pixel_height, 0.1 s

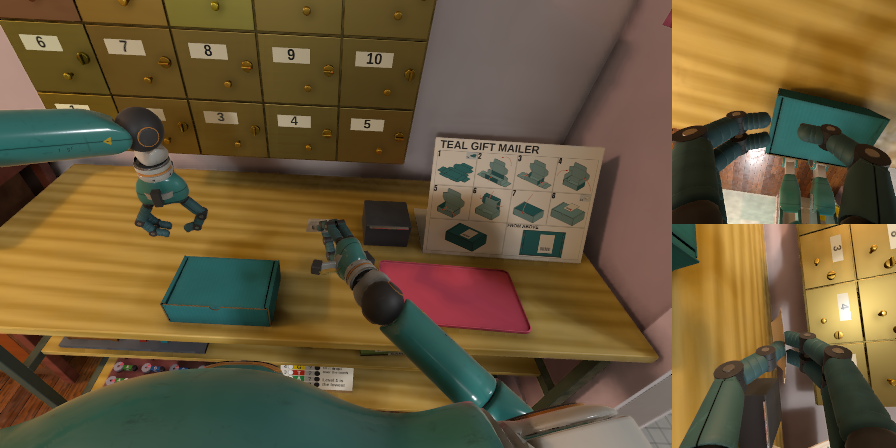R -1 502 547, -41 15 90, 6 -98 19, 0, tips 0 -5 144, 12 6 146, -12 6 146. L -314 498 528, 0 100 3, 99 0 15, 26, tips 0 22 130, 12 -21 130, -12 -21 131. Base. Camera 651, 3 66 75, 100 -4 0

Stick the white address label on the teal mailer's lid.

R299234153503501503501t500526482i500477487m500478488 L178230153t500500500i500500500m500500500 B500500500
